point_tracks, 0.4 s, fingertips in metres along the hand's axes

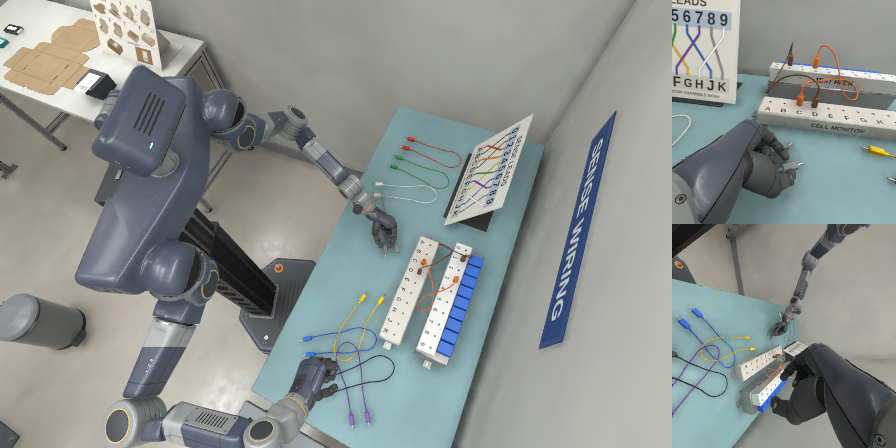R -8 355 852, 66 29 69, -6 -90 44, 14, tips 15 26 124, 15 68 125, 6 43 74, -10 40 66, -22 39 59. L 171 72 1280, 6 91 41, -99 0 12, 6, tips 15 -32 124, 16 -61 125, 7 -44 74, -10 -41 66, -21 -39 59. Base. Camera 1222, -12 -43 -89
0: (293.0, 376.1, 0.770)
1: (331.9, 384.3, 0.845)
2: (331.0, 368.3, 0.860)
3 thumb: (0.015, 0.026, 0.124)
4 index: (0.015, 0.068, 0.125)
5 middle: (0.006, 0.043, 0.074)
6 ring: (-0.010, 0.040, 0.066)
7 little: (-0.022, 0.039, 0.059)
10: (384.1, 211.9, 1.231)
11: (380.4, 243.7, 1.282)
12: (387.9, 243.7, 1.279)
13 thumb: (0.015, -0.032, 0.124)
14 index: (0.016, -0.061, 0.125)
15 middle: (0.007, -0.044, 0.074)
16 ring: (-0.010, -0.041, 0.066)
17 little: (-0.021, -0.039, 0.059)
base: (0.000, 0.000, 0.000)

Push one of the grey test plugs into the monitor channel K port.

0: (293.0, 375.8, 0.770)
1: (331.8, 383.9, 0.845)
2: (331.0, 368.1, 0.860)
7 little: (-0.021, 0.039, 0.059)
10: (384.2, 214.2, 1.244)
11: (380.1, 245.6, 1.295)
12: (388.4, 245.6, 1.291)
13 thumb: (0.015, -0.030, 0.124)
14 index: (0.016, -0.064, 0.125)
